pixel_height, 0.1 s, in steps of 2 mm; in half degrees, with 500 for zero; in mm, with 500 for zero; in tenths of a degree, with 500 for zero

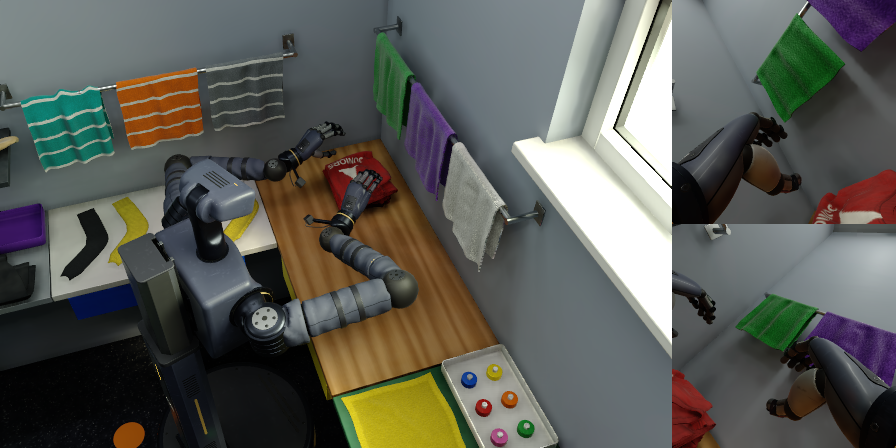R 86 1380 1463, 54 38 75, 12 -92 37, 59, tips 15 10 125, 21 84 125, 4 84 125, -12 85 122, -28 87 109. L -8 1399 1687, 76 41 50, -34 91 -22, 61, tips 15 -11 125, 21 -86 126, 4 -89 125, -13 -87 122, -28 -89 109. Base. Camera 2397, 0 73 69, 100 1 0

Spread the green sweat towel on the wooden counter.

R369179515509506489501t500500500i500500500m500500500r500500500l500500500 L339136508508500487483t501485498i500509499m500507499r500502500l500502500 B500500500
